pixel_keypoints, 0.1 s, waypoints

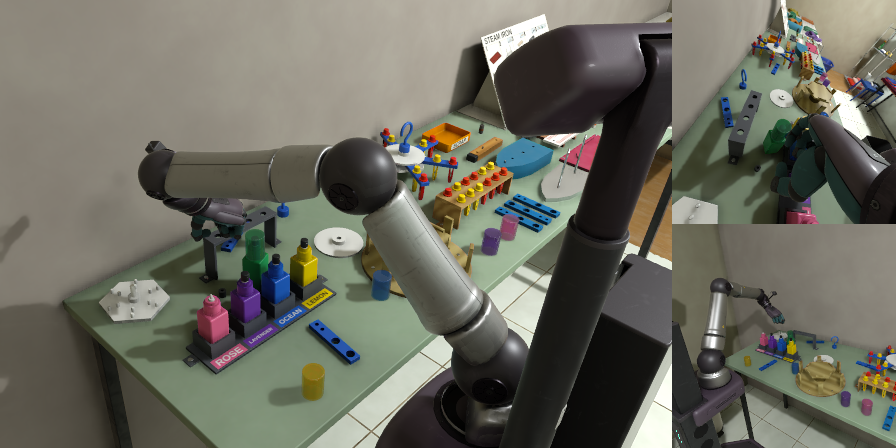R -225 20 1213, -20 68 71, 82 -28 49, 14, tips 17 26 106, 17 68 108, 6 43 74, -10 40 66, -21 39 59. Base. Camera 880, 5 -83 -56

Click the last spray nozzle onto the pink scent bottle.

R377493540375547552394550538t500499500i500499500m500500501r500500500l499500500 B500500500
